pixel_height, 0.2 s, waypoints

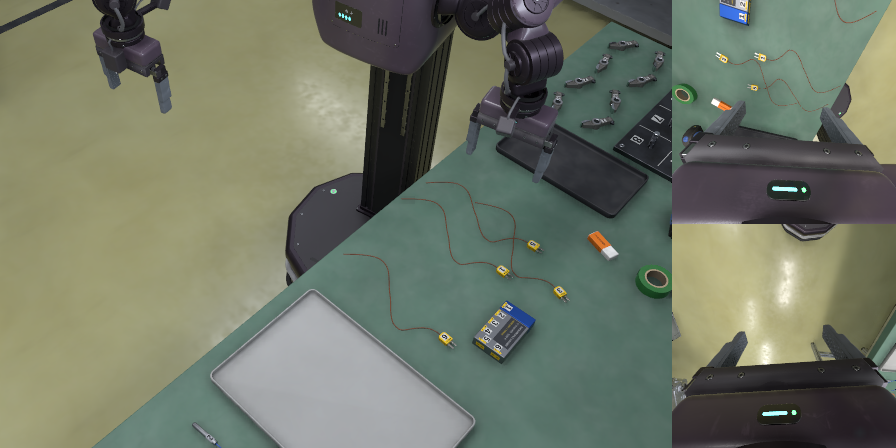R -334 845 1006, 0 100 0, 85 0 -53, 110. L 298 848 853, 0 100 0, -85 0 53, 109. Camera 1059, 2 77 64, 100 -2 0

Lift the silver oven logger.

R139091215500500500500 L505174196500502500483
